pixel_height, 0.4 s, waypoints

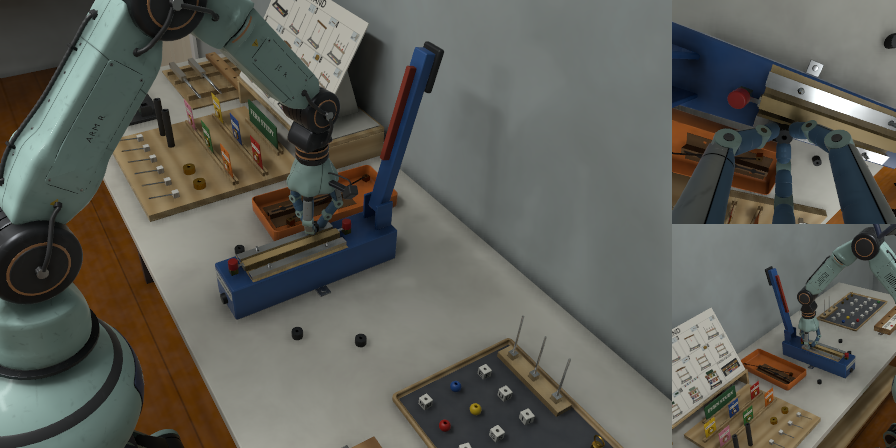R -41 761 965, 0 100 0, -94 0 -33, 14, tips 0 -14 146, 13 8 146, -14 7 146. Base. Camera 863, 0 62 78, 100 0 0

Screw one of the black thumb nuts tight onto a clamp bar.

R313222102500549500486t500516491i478486485m522487486
